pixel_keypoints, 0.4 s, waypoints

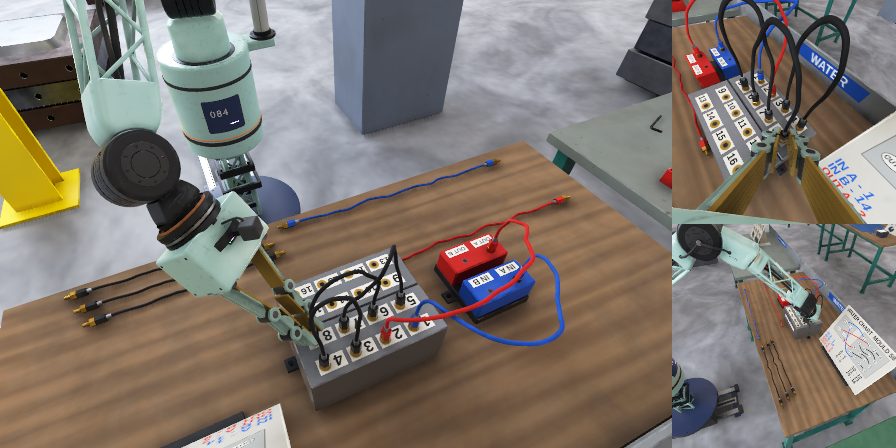R -49 167 630, 58 69 44, -33 69 -64, 14. Base. Camera 721, -3 -68 -73

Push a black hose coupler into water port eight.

R421584498471646493466662507 B500500500
